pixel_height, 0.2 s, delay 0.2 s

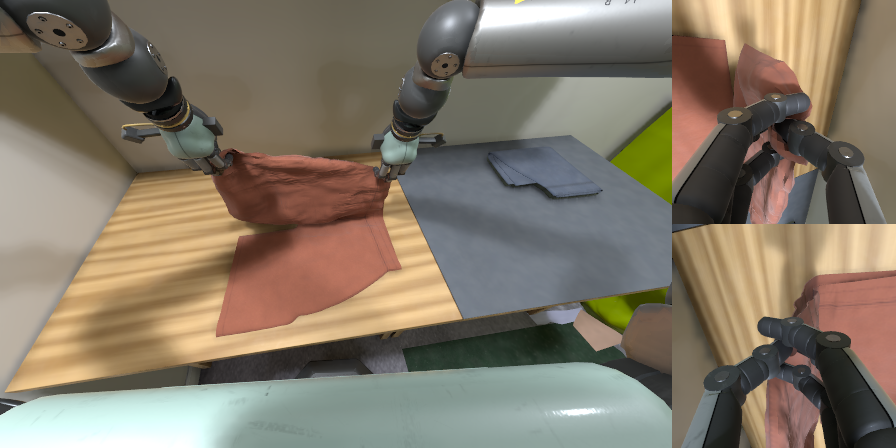R 127 369 462, -5 94 35, 11 35 -93, 0, tips 0 -2 143, 23 -11 141, 0 14 149, -23 -5 142. L -256 301 406, -6 89 44, -11 -45 89, 0, tips 0 1 142, 23 11 141, 0 -13 150, -23 9 142. Base. Head -3 52. Camera 574, 0 79 61, 100 0 0

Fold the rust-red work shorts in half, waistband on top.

R384176187501500500500t500518489i500499499m500478491r500499500 L223175238497500499500t500484490i500501499m500524489r500503498 B500500500 E500500
